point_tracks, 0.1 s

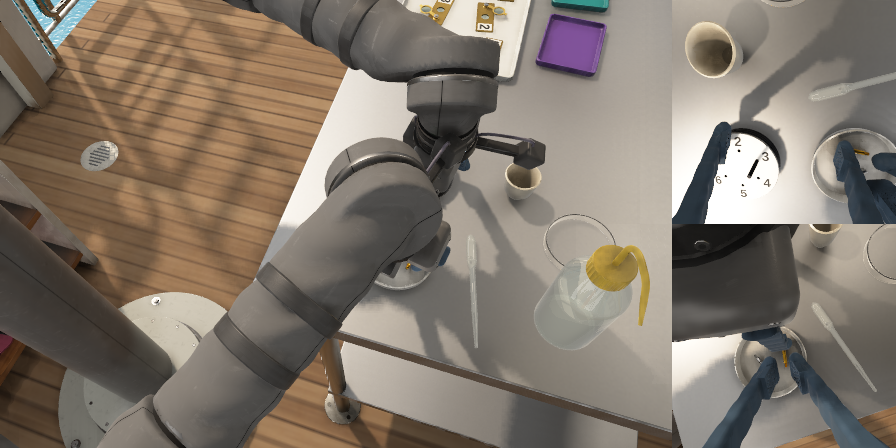R 91 35 656, 22 21 95, 87 41 -29, 14. L 138 -31 721, 12 42 90, -48 82 -32, 124. Camera 640, -6 -51 -86
0: (397.7, 232.2, 0.542)
1: (395.7, 245.4, 0.661)
2: (420.5, 256.9, 0.651)
10: (442.3, 152.5, 0.613)
11: (413.8, 244.1, 0.698)
12: (457.7, 159.4, 0.744)

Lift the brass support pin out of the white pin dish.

0: (397.9, 232.2, 0.542)
1: (395.9, 245.4, 0.661)
2: (420.6, 256.9, 0.651)
10: (443.3, 151.4, 0.618)
11: (415.2, 241.9, 0.704)
12: (458.7, 157.3, 0.749)
